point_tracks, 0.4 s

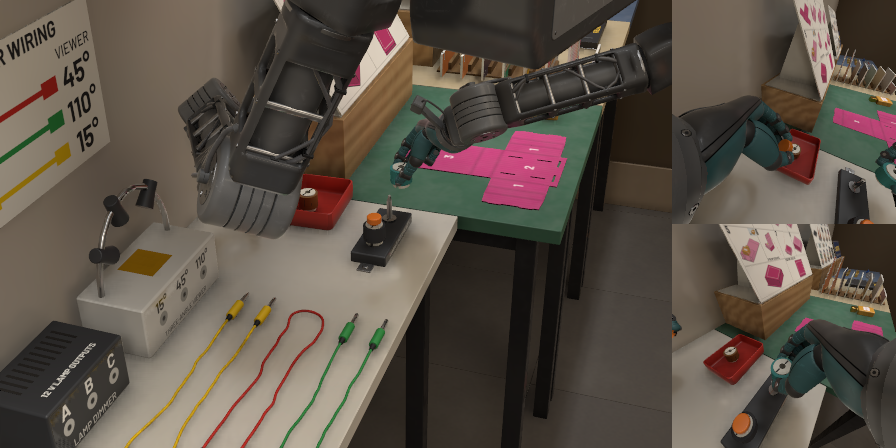R 109 -86 1581, -50 71 51, 10 -53 84, 27, tips 15 26 124, 24 68 125, 6 69 125, -10 42 56. L -87 -117 1569, 60 54 59, 35 48 -80, 15, tips 14 -31 124, 23 -60 125, 6 -62 125, -10 -43 56. Base. Camera 1722, -3 -86 -52
0: (441.2, 115.3, 1.520)
1: (400.3, 177.9, 1.561)
2: (401.6, 164.0, 1.600)
3: (0.015, 0.026, 0.124)
4: (0.024, 0.068, 0.125)
5: (0.006, 0.069, 0.125)
6: (-0.010, 0.042, 0.056)
10: (233.0, 106.5, 1.498)
11: (284.8, 156.1, 1.555)
12: (278.3, 147.1, 1.583)
13: (0.014, -0.031, 0.124)
14: (0.023, -0.060, 0.125)
15: (0.006, -0.062, 0.125)
16: (-0.010, -0.043, 0.056)
base: (0.000, 0.000, 0.000)

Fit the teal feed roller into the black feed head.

0: (426.1, 117.2, 1.537)
1: (390.0, 180.3, 1.579)
2: (388.6, 170.9, 1.606)
3: (0.015, 0.046, 0.118)
4: (0.022, 0.059, 0.123)
5: (0.006, 0.059, 0.122)
10: (233.0, 106.5, 1.498)
11: (283.5, 154.1, 1.561)
12: (279.7, 148.9, 1.577)
13: (0.017, -0.050, 0.117)
14: (0.021, -0.050, 0.121)
15: (0.006, -0.053, 0.120)
16: (-0.010, -0.042, 0.056)
